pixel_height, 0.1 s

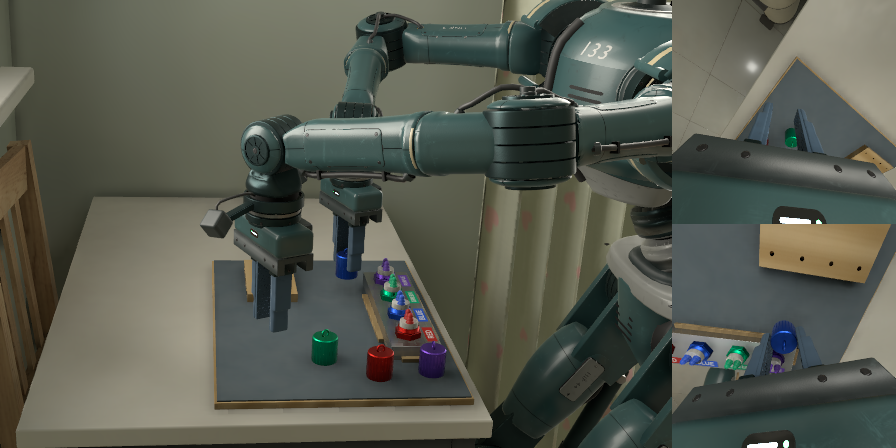R 45 558 1423, 0 100 0, -47 0 88, 33. L -53 506 1097, 0 100 0, -52 0 85, 31. Base. Camera 622, 2 33 94, 100 -5 0

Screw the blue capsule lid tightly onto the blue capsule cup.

R359241102500487500484 L269313116
